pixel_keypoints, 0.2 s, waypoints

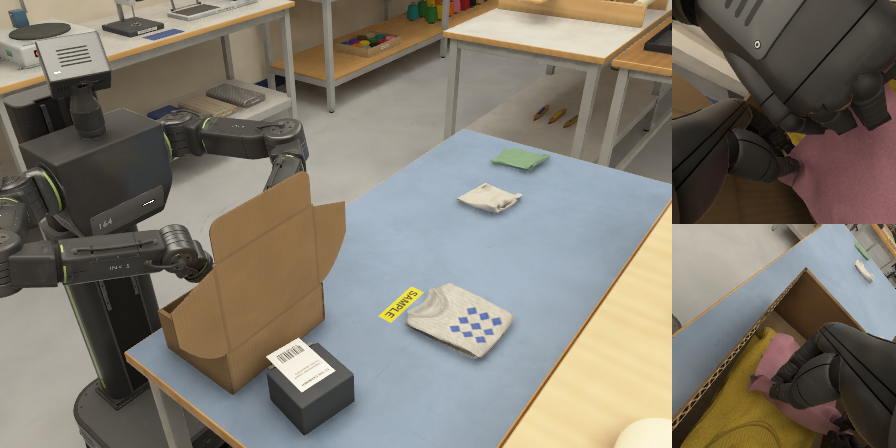R -247 164 1231, -4 88 46, 65 -33 69, 0, tips 10 32 105, 14 42 105, 2 42 105, -11 38 103, -24 40 92. L -177 194 1179, 18 84 51, 64 -49 59, 0, tips 12 -34 105, 18 -47 105, 2 -44 105, -10 -40 103, -23 -41 92. Base. Camera 882, -4 -84 -55

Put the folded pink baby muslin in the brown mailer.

R374563501371640499379634499t505522491i502488495m501494497r500501500l500501500 L389595501408662500400671499t503480491i499510497m501505498r500500500l500501500 B500499500
